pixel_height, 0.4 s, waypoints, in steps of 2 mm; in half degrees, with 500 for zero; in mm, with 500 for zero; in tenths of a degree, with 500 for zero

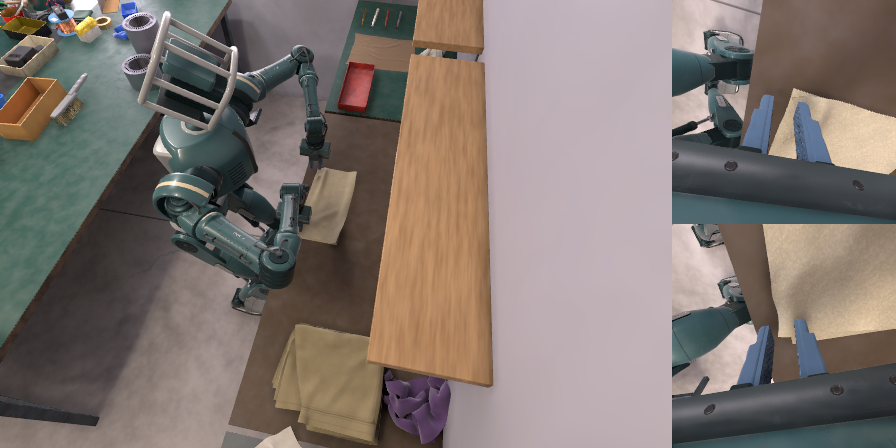R -141 1122 680, -3 100 1, 98 3 -18, 22. L -79 1121 967, -3 100 1, 99 3 -16, 22. Base. Camera 1929, 0 85 53, 100 0 0

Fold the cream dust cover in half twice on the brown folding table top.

R297220426500500501500 L316158426500500501500 B500500500
